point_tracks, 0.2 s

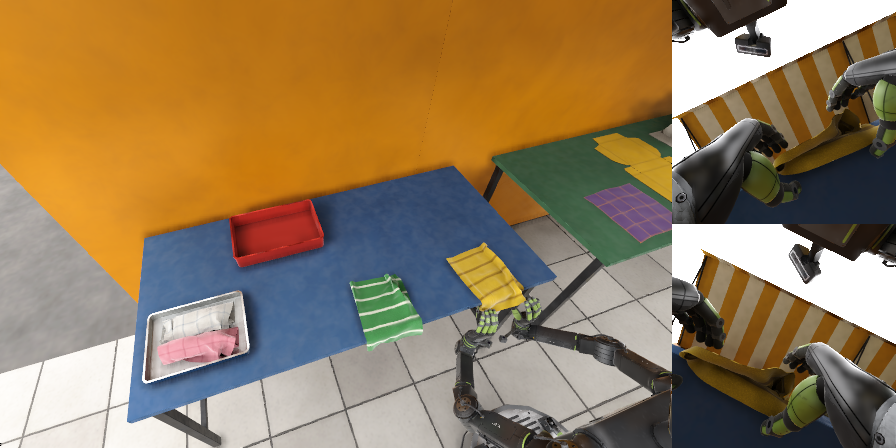R 707 295 1249, -48 -87 -13, 22 2 -98, 88, tips 15 -5 124, 21 99 125, 4 98 126, -13 98 122, -27 97 106. L 583 334 1242, 5 -100 -1, -20 -2 98, 52, tips 15 -13 124, 21 -80 125, 4 -81 125, -12 -81 122, -27 -83 109. Base. Camera 1909, -2 -67 -74
0: (528.8, 324.1, 1.264)
1: (506.0, 295.3, 1.302)
2: (527.5, 302.3, 1.196)
3: (0.015, -0.005, 0.124)
4: (0.021, 0.099, 0.125)
5: (0.004, 0.098, 0.126)
6: (-0.013, 0.098, 0.122)
7: (-0.027, 0.097, 0.106)
10: (483.7, 340.0, 1.243)
11: (479.3, 306.6, 1.277)
12: (491.6, 311.9, 1.206)
13: (0.015, -0.013, 0.124)
14: (0.021, -0.080, 0.125)
15: (0.004, -0.081, 0.125)
16: (-0.012, -0.081, 0.122)
17: (-0.027, -0.083, 0.109)
base: (0.000, 0.000, 0.000)

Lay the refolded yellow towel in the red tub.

0: (528.5, 322.8, 1.263)
1: (505.8, 294.0, 1.301)
2: (527.1, 300.9, 1.195)
5: (0.004, 0.099, 0.126)
6: (-0.013, 0.099, 0.122)
7: (-0.028, 0.099, 0.105)
10: (483.6, 339.0, 1.241)
11: (479.4, 305.6, 1.274)
12: (491.8, 311.0, 1.204)
